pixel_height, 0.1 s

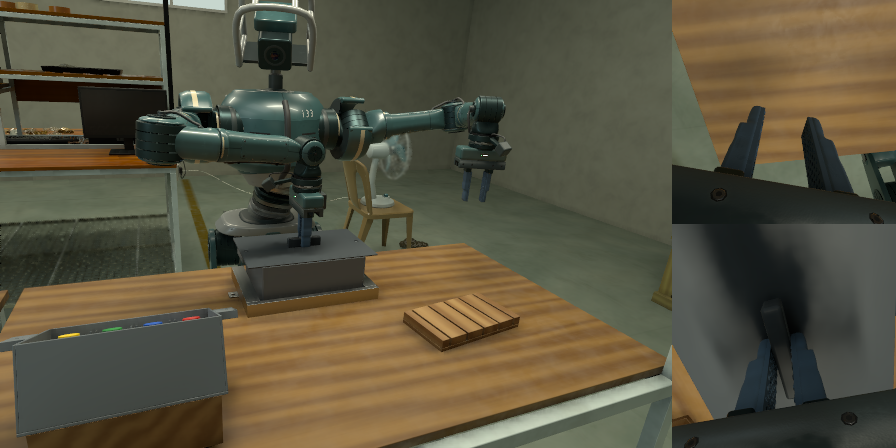R -54 370 973, -1 100 1, -37 -1 93, 13. L 357 267 1067, 0 100 1, -100 0 -3, 33. Base. Camera 492, 2 32 95, 100 -6 0

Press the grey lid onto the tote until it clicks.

R303246106501500500494 L473196225500500500500 B500500500
